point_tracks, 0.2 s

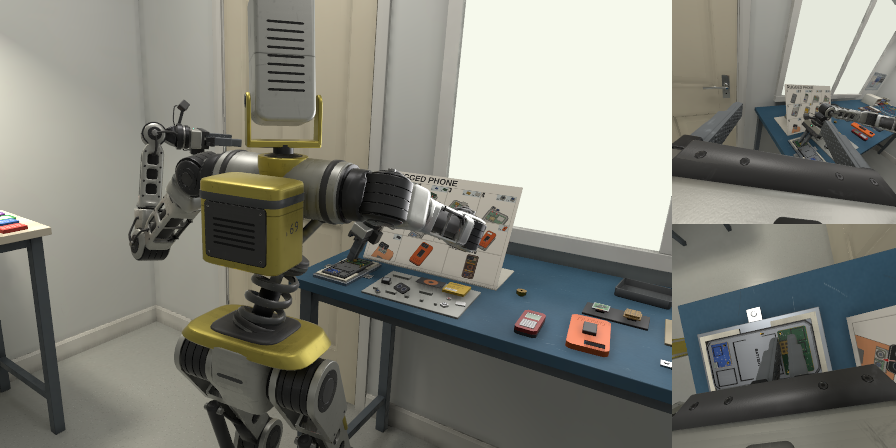R 51 94 1445, -39 80 46, 56 -19 81, 12. L -294 -237 1374, 90 0 43, 41 26 -87, 110. Base. Camera 500, 4 -97 -26
0: (369.3, 222.3, 1.390)
1: (349.4, 255.8, 1.432)
2: (355.0, 253.2, 1.458)
10: (187.2, 136.3, 1.323)
11: (236.5, 142.0, 1.317)
12: (226.1, 136.8, 1.431)
base: (0.000, 0.000, 0.000)

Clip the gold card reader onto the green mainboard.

0: (369.2, 223.6, 1.391)
1: (350.4, 256.6, 1.438)
2: (353.9, 255.0, 1.454)
